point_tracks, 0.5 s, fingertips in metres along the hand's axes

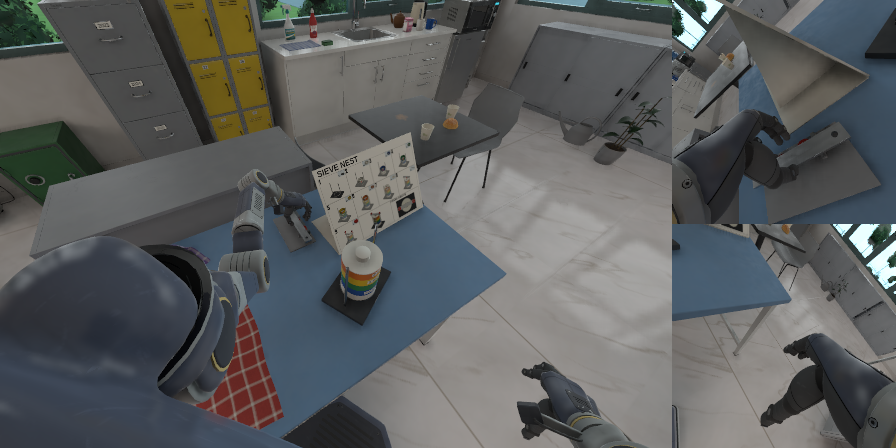R 391 357 497, 0 66 75, 49 -65 58, 96, tips 15 -12 123, 21 102 125, 4 107 125, -12 107 122, -28 105 102. L -138 -16 906, 0 67 75, -84 40 -36, 40, tips 15 -20 124, 23 -74 125, 6 -74 126, -10 -40 66, -21 -39 59. Base. Head 30 48. Camera 1511, 0 -67 -75
0: (571.0, 390.0, 0.407)
1: (526.9, 431.8, 0.463)
2: (529.2, 370.7, 0.530)
3 thumb: (0.015, -0.012, 0.123)
4 index: (0.021, 0.102, 0.125)
5 middle: (0.004, 0.107, 0.125)
6 ring: (-0.012, 0.107, 0.122)
7 little: (-0.028, 0.105, 0.102)
10: (293.6, 194.3, 0.817)
11: (290.4, 222.0, 0.896)
12: (304.9, 215.6, 0.917)
13 thumb: (0.015, -0.020, 0.124)
14 index: (0.023, -0.074, 0.125)
15 middle: (0.006, -0.074, 0.126)
16 ring: (-0.010, -0.040, 0.066)
17 little: (-0.021, -0.039, 0.059)
base: (0.000, 0.000, 0.000)
head: (0.522, 0.839)

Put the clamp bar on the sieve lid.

0: (571.1, 390.1, 0.407)
1: (527.0, 431.9, 0.463)
2: (529.2, 370.7, 0.530)
4 index: (0.021, 0.106, 0.123)
7 little: (-0.028, 0.105, 0.101)
10: (291.9, 195.6, 0.816)
11: (288.7, 223.2, 0.895)
12: (303.4, 217.0, 0.916)
13 thumb: (0.015, -0.019, 0.124)
15 middle: (0.006, -0.074, 0.125)
17 little: (-0.021, -0.040, 0.059)
